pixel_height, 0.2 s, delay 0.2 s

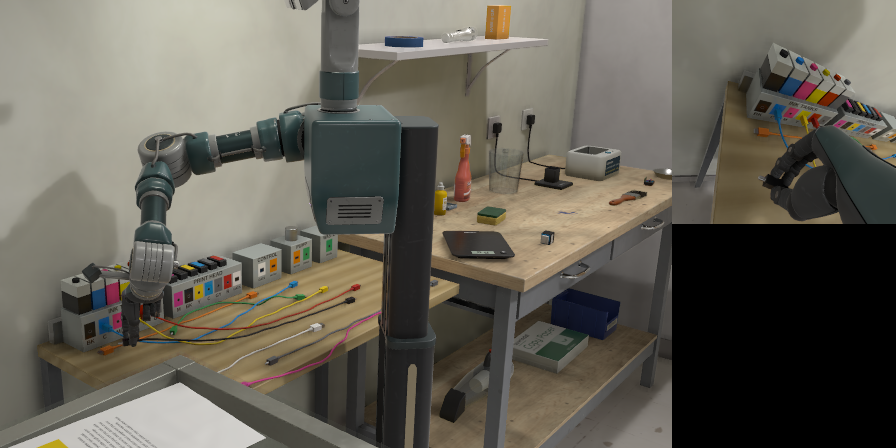R -388 666 1412, -10 99 0, -34 -3 94, 4, tips 14 37 125, 24 56 126, 6 56 126, -10 43 56, -22 42 51. Base. Camera 746, 1 29 96, 100 -2 0

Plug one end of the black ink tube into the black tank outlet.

R118339071500553499496t505531486i497483493m499485492r500500500l501499501 B500500500
